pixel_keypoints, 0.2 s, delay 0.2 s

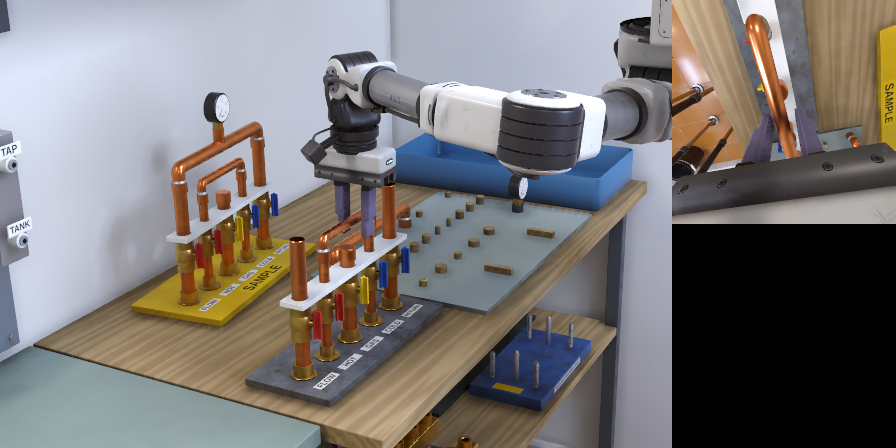R 29 3 1645, 2 94 35, -86 -16 48, 28. Base. Camera 756, -4 -94 -34

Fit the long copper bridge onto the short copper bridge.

R518350494533473494505465494 B500500500
